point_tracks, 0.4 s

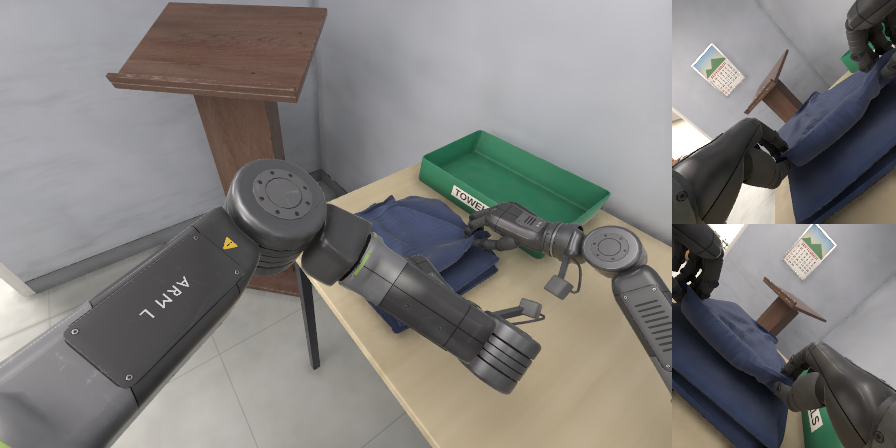R 282 31 668, -27 31 91, -62 -78 8, 0, tips 19 44 122, 19 61 126, 4 57 125, -13 52 122, -28 55 109. L 114 111 592, -28 31 91, 33 92 -22, 1, tips 17 -43 122, 20 -60 126, 4 -58 125, -13 -54 122, -28 -54 109. Base. Head 9 41. Camera 566, -1 -71 -70
0: (521.1, 219.1, 0.558)
1: (477.7, 242.2, 0.667)
2: (471.2, 234.5, 0.668)
3: (0.019, 0.044, 0.122)
4: (0.019, 0.061, 0.126)
5: (0.004, 0.057, 0.125)
6: (-0.013, 0.052, 0.122)
7: (-0.028, 0.055, 0.109)
10: (435.3, 272.8, 0.483)
11: (400.5, 290.4, 0.590)
12: (396.1, 279.0, 0.594)
13: (0.017, -0.043, 0.122)
14: (0.020, -0.060, 0.126)
15: (0.004, -0.058, 0.125)
16: (-0.013, -0.054, 0.122)
17: (-0.028, -0.054, 0.109)
base: (0.000, 0.000, 0.000)
head: (0.151, 0.720)

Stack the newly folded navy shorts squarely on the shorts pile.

0: (524.8, 228.0, 0.560)
1: (481.4, 250.3, 0.668)
2: (474.8, 242.6, 0.669)
3: (0.019, 0.066, 0.111)
4: (0.020, 0.042, 0.119)
5: (0.005, 0.050, 0.121)
10: (440.5, 284.1, 0.482)
11: (404.7, 300.0, 0.589)
12: (400.5, 289.2, 0.593)
13: (0.019, -0.067, 0.110)
14: (0.020, -0.041, 0.118)
15: (0.004, -0.051, 0.122)
16: (-0.013, -0.053, 0.122)
